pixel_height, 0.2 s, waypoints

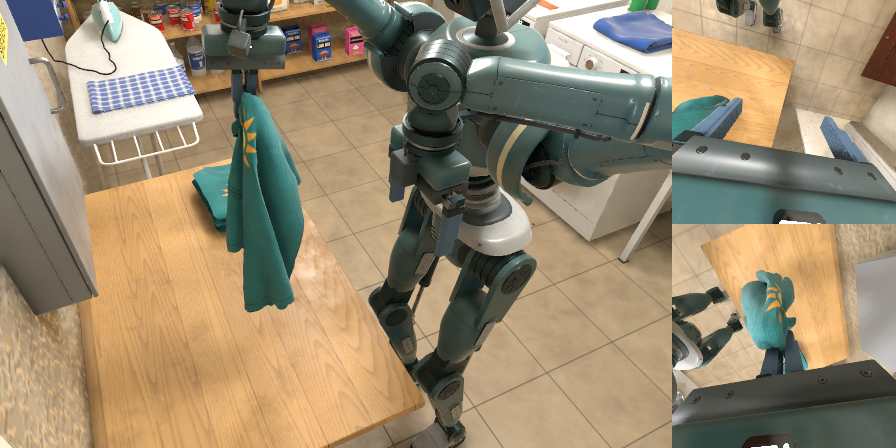R -143 401 697, -12 99 -6, -95 -14 -29, 5. L 112 467 520, 0 100 0, 42 0 -91, 110. Base. Camera 928, 0 68 74, 100 0 0

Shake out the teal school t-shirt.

R243108527498541497495 L418217461 B500500500
